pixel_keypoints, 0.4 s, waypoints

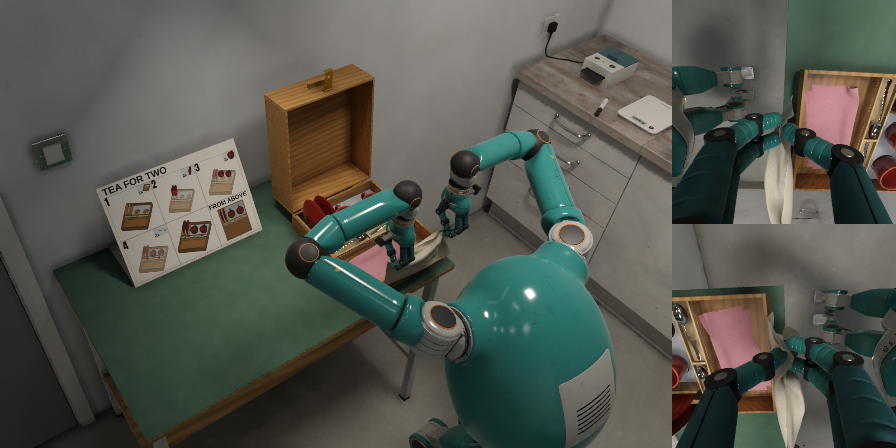R 313 14 1795, -5 71 71, 60 59 -54, 0, tips 0 -5 141, 12 10 146, -12 9 145. L 156 96 1708, -6 71 71, -59 -60 55, 0, tips 0 6 142, 12 -10 145, -12 -9 145. Base. Camera 1446, 5 -71 -70

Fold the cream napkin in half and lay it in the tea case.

R611480527602522526607527526t500516490i500481491m500482491 L559525528550567526555574526t500482490i500517492m500516492 B500500500
